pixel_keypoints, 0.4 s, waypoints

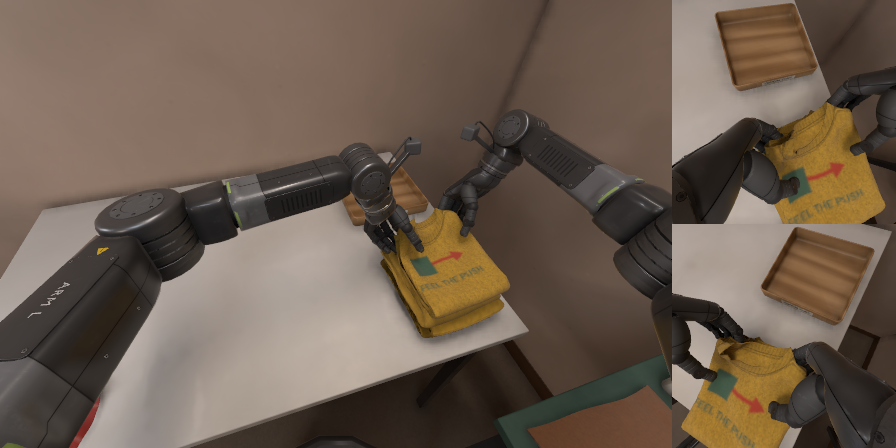R 256 11 623, -20 98 -2, -35 -6 93, 44, tips 15 17 124, 21 76 125, 4 76 125, -13 77 121, -28 79 110. L 157 41 595, 64 74 21, 20 10 -97, 44, tips 15 -17 124, 21 -77 126, 4 -76 125, -12 -77 122, -27 -79 109. Base. Head 0 42. Camera 1349, 0 -69 -72

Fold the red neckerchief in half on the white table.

R608377541597456605580447579t500500500i500500500m500499500r500500500l500500500 L522408543555478600542461589t500500501i500500500m500500500r500500500l500500500 B500500500 E499500
